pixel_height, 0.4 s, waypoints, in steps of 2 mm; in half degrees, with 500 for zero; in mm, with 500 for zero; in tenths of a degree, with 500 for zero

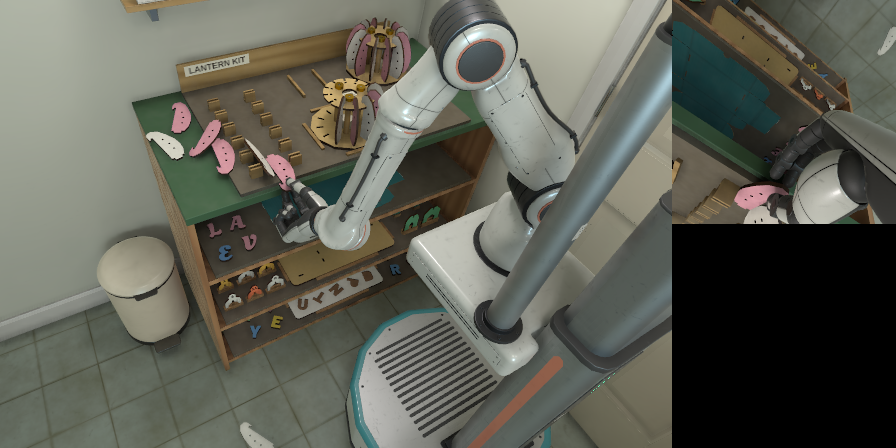R -56 824 820, -51 0 86, -3 100 -2, 18, tips 21 47 176, 34 86 178, 9 86 178, -14 57 93, -30 56 85. Base. Camera 1699, 5 75 65, 100 -7 0

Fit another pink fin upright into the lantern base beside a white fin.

R291189437500500500487t500507501i500491500m500493500r500500500l500500500 B500500500
